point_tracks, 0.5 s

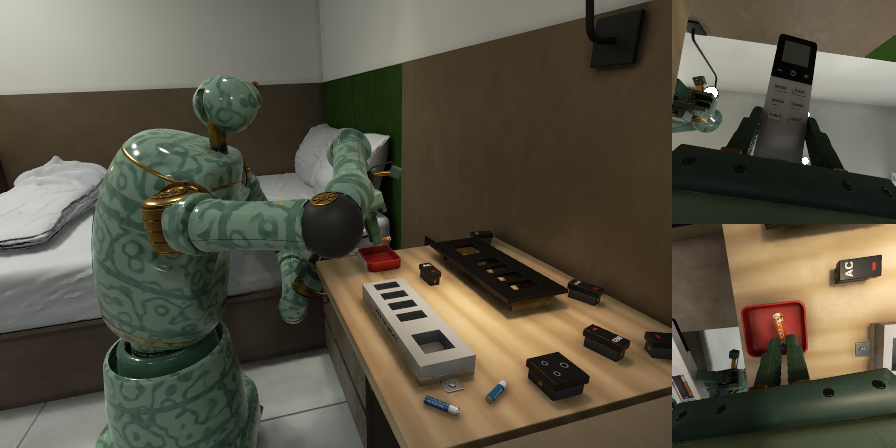R 89 31 864, 30 87 40, 36 29 -89, 9. L -23 56 1059, 47 -88 -8, -36 -27 89, 51. Base. Camera 718, -5 -95 -31
0: (359.5, 189.0, 0.816)
1: (371.1, 234.5, 0.877)
2: (376.8, 238.5, 0.851)
10: (306.7, 280.1, 1.069)
11: (322.6, 239.0, 1.091)
12: (331.3, 247.2, 1.028)
base: (0.000, 0.000, 0.000)

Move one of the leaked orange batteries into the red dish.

0: (360.8, 203.4, 0.828)
1: (373.0, 247.8, 0.885)
2: (376.9, 250.8, 0.867)
10: (306.8, 280.1, 1.068)
11: (323.3, 239.5, 1.086)
12: (330.8, 246.5, 1.032)
